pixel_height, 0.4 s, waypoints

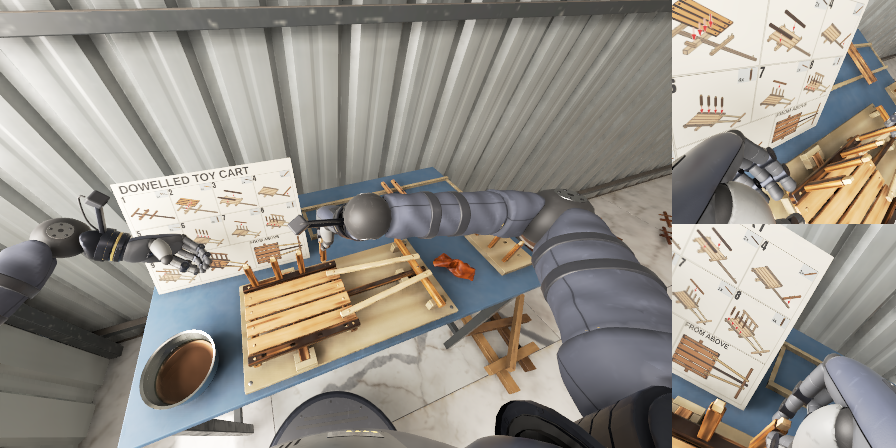R -32 423 341, -19 98 1, -28 -6 96, 0, tips 14 35 124, 16 55 126, 6 45 63, -10 43 56, -22 42 51. L -305 428 279, 82 41 -40, -19 -47 -86, 20, tips 15 -29 124, 21 -64 126, 4 -64 125, -12 -65 122, -28 -67 110. Base. Camera 581, 0 73 69, 100 0 0

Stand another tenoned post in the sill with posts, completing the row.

R322243153497503499500t501513496i502488496m500500501r500500500l501500501 L199264153500500500501t500501501i500500500m500500500l500500500 B500500500
